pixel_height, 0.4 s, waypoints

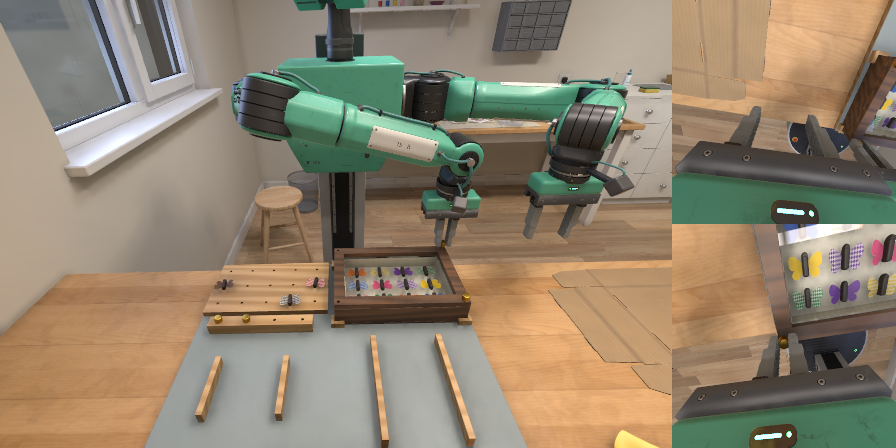R 237 434 607, 0 100 0, -100 0 0, 13. L 413 366 535, 0 100 0, -100 0 0, 60. Base. Camera 528, -2 53 85, 100 3 0

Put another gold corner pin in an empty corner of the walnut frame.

R441246076500501500487 L546230162500500500500 B500501500
